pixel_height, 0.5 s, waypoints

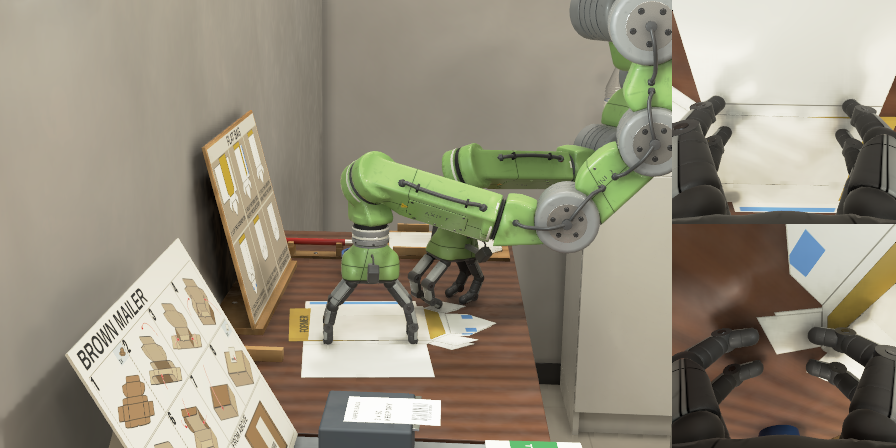R 192 615 1920, -14 99 7, -80 -7 -60, 44, tips 19 -30 130, 18 30 130, -18 30 130, -18 -30 131. L 55 602 1726, 0 100 0, -100 0 0, 120, tips 18 68 147, 18 -68 147, -18 -68 147, -18 68 147. Base. Camera 617, 0 24 97, 100 0 0

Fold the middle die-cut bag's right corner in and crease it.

R440304002498500503501t500499501i500500500m500500500r500500500 L370334010499500500499t500500500i500500500m500504502r500499500 B500500500
